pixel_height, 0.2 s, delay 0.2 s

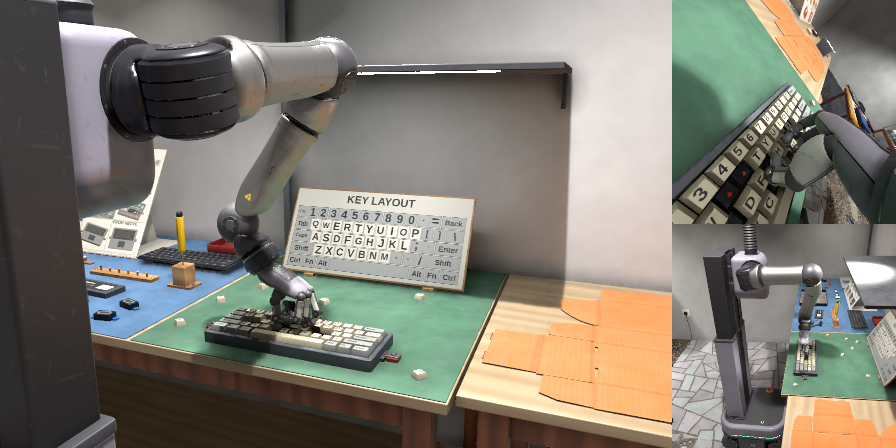R -71 394 936, 0 100 0, 92 0 -39, 11, tips 15 22 91, 14 55 92, 5 37 55, -8 34 51. Base. Camera 421, 0 22 97, 100 1 0

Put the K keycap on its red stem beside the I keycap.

R293311040500468500503t500500500i500502500m500500506r500500504 B500500500
